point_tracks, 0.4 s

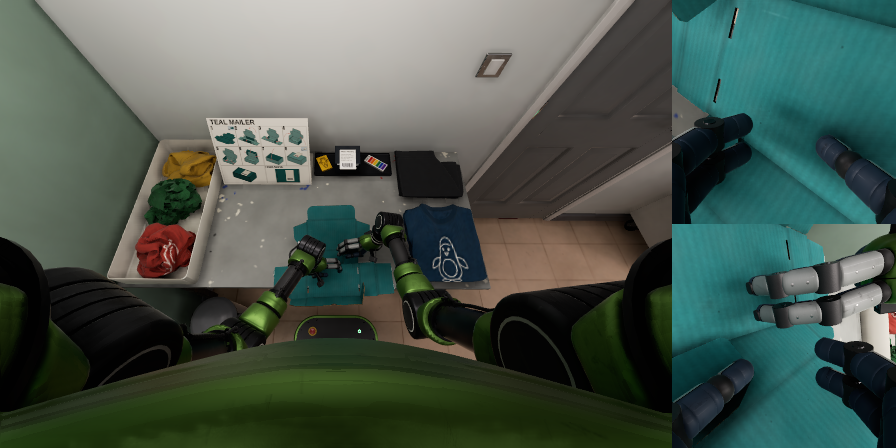R 34 116 993, -82 41 40, -56 -40 -73, 43, tips 0 -30 145, 12 30 146, -12 30 146. L -18 188 1002, 53 33 78, -81 48 34, 45, tips 0 32 146, 12 -30 147, -12 -30 147. Base. Head 0 65. Camera 1022, 0 -43 -90
0: (370.4, 241.1, 0.944)
1: (347.8, 255.1, 1.016)
2: (339.2, 250.0, 0.969)
3: (0.000, -0.030, 0.145)
4: (0.012, 0.030, 0.146)
5: (-0.012, 0.030, 0.146)
10: (312.4, 264.2, 0.908)
11: (323.9, 273.8, 1.013)
12: (337.1, 267.0, 0.991)
13: (0.000, 0.032, 0.146)
14: (0.012, -0.030, 0.147)
15: (-0.012, -0.030, 0.147)
base: (0.000, 0.000, 0.000)
head: (0.002, 1.131)

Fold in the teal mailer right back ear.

0: (379.3, 238.4, 0.898)
1: (354.9, 250.7, 0.976)
2: (346.2, 246.7, 0.926)
3: (0.000, -0.031, 0.145)
4: (0.012, 0.030, 0.147)
5: (-0.012, 0.030, 0.147)
10: (311.9, 265.8, 0.913)
11: (321.5, 276.3, 1.021)
12: (338.6, 267.4, 0.992)
13: (0.000, 0.052, 0.146)
14: (0.012, -0.031, 0.147)
15: (-0.012, -0.031, 0.147)
head: (0.001, 1.128)
